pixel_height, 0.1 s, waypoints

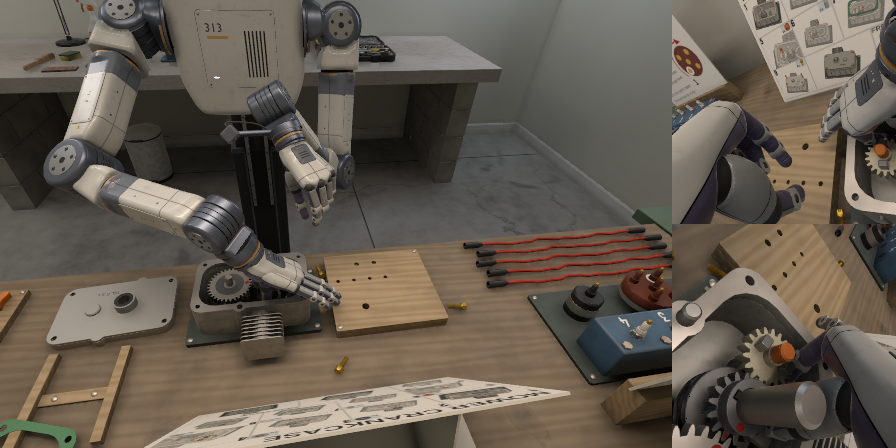R -88 558 428, -3 98 -19, 97 8 22, 57, tips 15 31 125, 21 52 123, 4 153 102, -17 145 97, -38 123 85. L -38 427 542, 11 98 -14, -62 17 76, 9, tips 15 -30 124, 15 -64 125, 6 -44 74, -10 -40 66, -21 -39 59. Base. Camera 604, 2 63 77, 100 -3 0

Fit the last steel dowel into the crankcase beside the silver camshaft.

R281304051500500500485t500501500i500496498m500500501r500500501l500499501 L309216177500500500499t500500500i500500500m500500500r500500500l500500500 B500500500
